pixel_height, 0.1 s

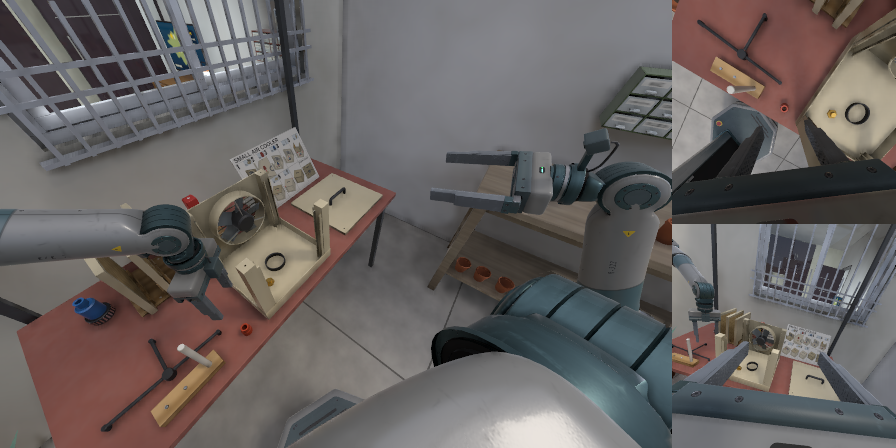R 233 271 408, -84 23 50, 49 -9 87, 128. L -291 544 258, 0 100 -1, -6 1 100, 75. Base. Camera 776, 0 72 69, 100 0 0

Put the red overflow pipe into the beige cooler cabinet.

R444173506500500500500 L232312146501500501493 B500500500
